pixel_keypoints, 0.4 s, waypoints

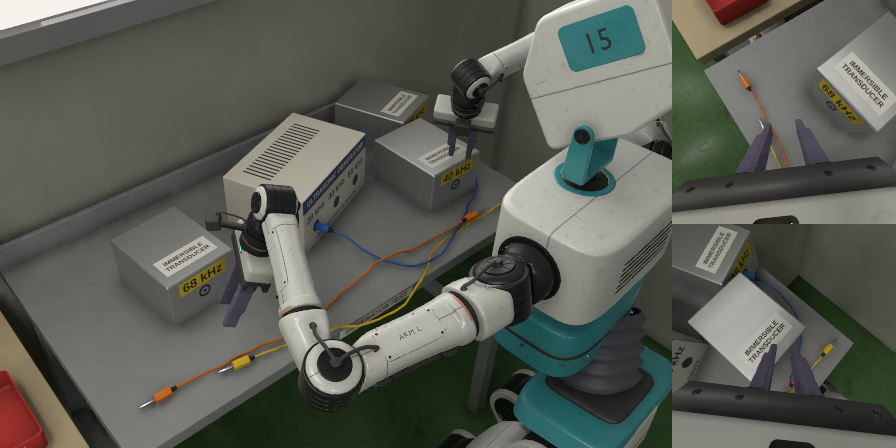R 283 -167 1638, 8 46 89, 96 21 -19, 27. L -195 155 1310, -37 73 58, -24 -68 70, 43. Base. Camera 1919, 0 -77 -64

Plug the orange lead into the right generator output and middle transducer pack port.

R618398479616438481634450471 L366609470341669460353706461
